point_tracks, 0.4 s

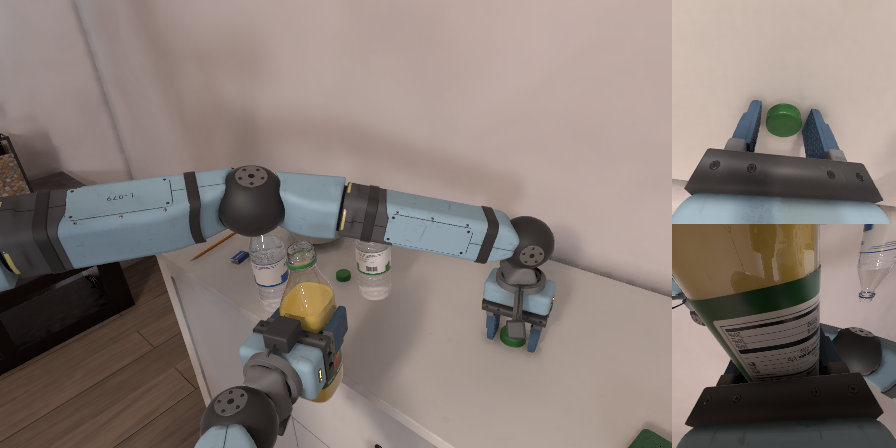R -27 123 580, 40 -46 79, -91 -12 39, 60. L 290 179 726, 9 88 47, -84 -19 51, 52. Camera 538, -9 -88 -47
0: (266.6, 385.9, 0.485)
1: (342.3, 323.0, 0.564)
2: (287.7, 310.8, 0.595)
10: (520.2, 271.6, 0.669)
11: (489.9, 325.2, 0.744)
12: (535.9, 339.3, 0.707)

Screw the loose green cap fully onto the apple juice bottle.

0: (265.9, 385.6, 0.484)
1: (340.4, 322.3, 0.564)
2: (288.5, 310.7, 0.593)
10: (519.7, 271.6, 0.669)
11: (491.8, 325.8, 0.743)
12: (533.0, 338.4, 0.709)
